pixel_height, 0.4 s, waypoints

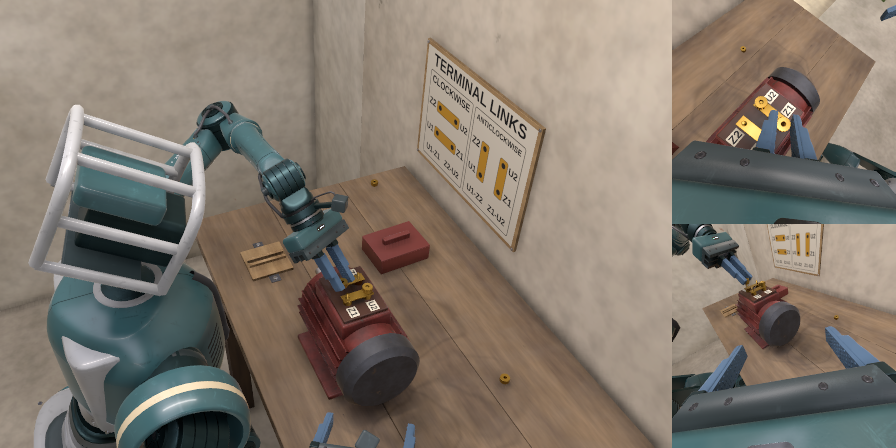R 51 845 532, 22 34 92, 98 -7 -20, 110. L 14 837 829, 49 76 -41, -64 0 -77, 18. Base. Camera 1074, 0 65 76, 100 0 0

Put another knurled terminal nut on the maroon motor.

L343280235500500500482
